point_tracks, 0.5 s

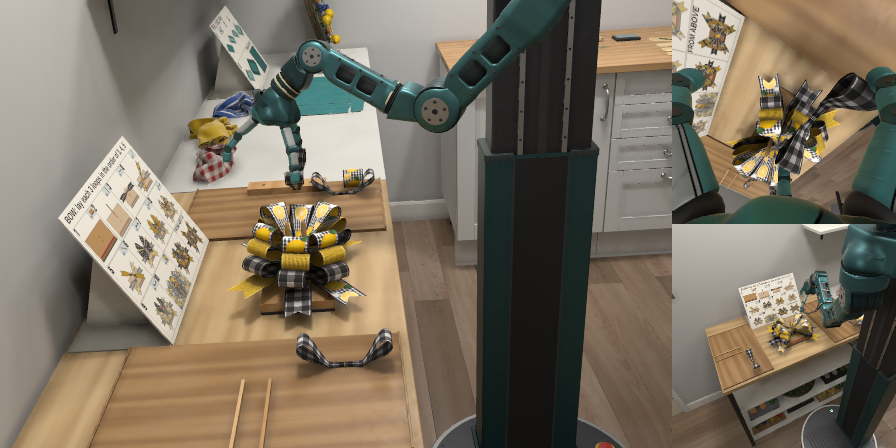R -132 -127 1637, -10 90 42, 100 8 5, 148, tips 0 -95 144, 84 49 144, -85 49 144. Base. Camera 1633, -7 -90 -42
0: (275.7, 107.0, 1.587)
1: (231.7, 158.9, 1.632)
2: (311.9, 165.9, 1.641)
3: (0.000, -0.095, 0.144)
4: (0.084, 0.049, 0.144)
5: (-0.085, 0.049, 0.144)
base: (0.000, 0.000, 0.000)

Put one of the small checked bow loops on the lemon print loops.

4: (0.076, 0.045, 0.148)
5: (-0.077, 0.044, 0.149)
base: (0.022, 0.000, -0.001)
